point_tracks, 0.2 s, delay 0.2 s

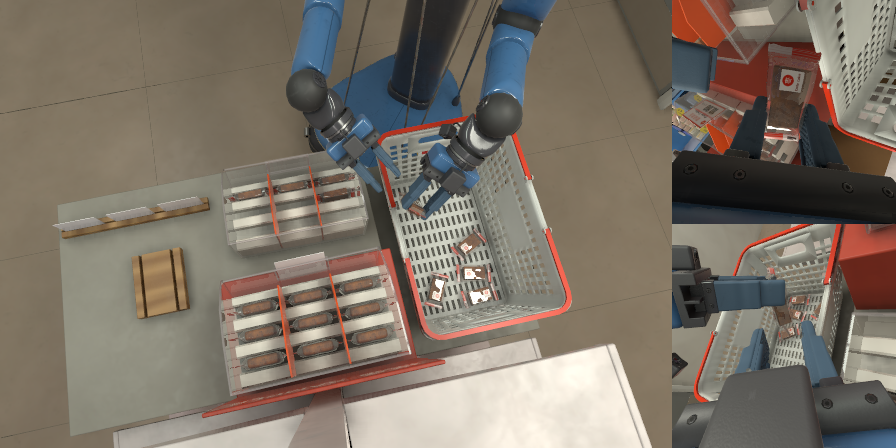R 97 -91 909, 67 67 32, -74 62 25, 36. L 157 -34 902, -54 67 51, 84 45 29, 35. Base. Camera 1210, 0 -27 -96
0: (343.7, 131.7, 0.871)
1: (395.5, 167.3, 0.902)
2: (373.3, 185.9, 0.916)
10: (457.2, 159.7, 0.841)
11: (426.9, 212.0, 0.910)
12: (404.4, 198.9, 0.894)
base: (0.000, 0.000, 0.000)

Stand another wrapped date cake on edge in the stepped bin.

0: (345.6, 133.9, 0.873)
1: (397.2, 169.3, 0.904)
2: (375.1, 187.8, 0.918)
10: (457.1, 159.7, 0.840)
11: (426.4, 212.2, 0.909)
12: (404.2, 199.2, 0.892)
